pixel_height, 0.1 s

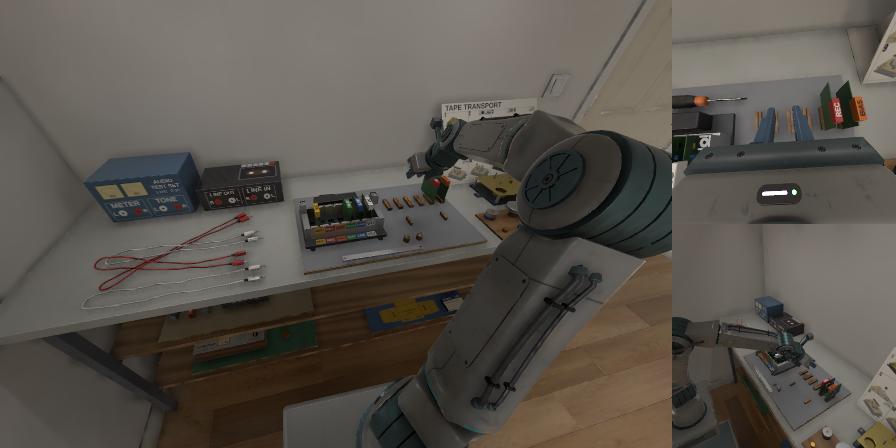R 245 367 676, -15 73 66, 98 -1 22, 24. Base. Camera 504, 0 65 76, 100 0 0

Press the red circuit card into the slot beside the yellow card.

R426170132501500500500 B500500500
